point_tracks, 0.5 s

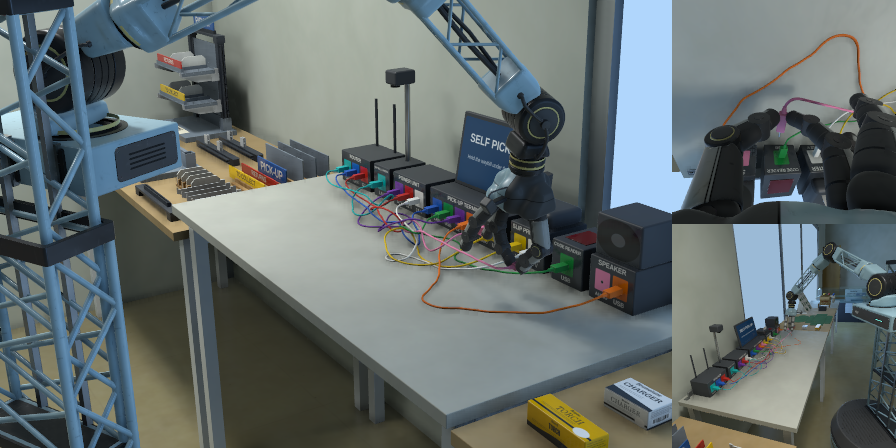R 320 61 1617, 0 87 49, -60 -40 70, 7, tips 0 -18 175, 30 94 177, 0 13 177, -30 100 175. Base. Camera 705, -4 -94 -33
0: (521.7, 197.4, 1.558)
1: (520.2, 260.3, 1.607)
2: (509.1, 253.9, 1.626)
3: (0.000, -0.018, 0.175)
4: (0.030, 0.094, 0.177)
5: (0.000, 0.013, 0.177)
6: (-0.030, 0.100, 0.175)
base: (0.000, 0.000, 0.000)

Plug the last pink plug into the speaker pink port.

0: (566.9, 216.1, 1.541)
1: (562.3, 278.4, 1.591)
2: (553.6, 273.5, 1.605)
3: (0.000, -0.002, 0.169)
5: (0.000, -0.011, 0.166)
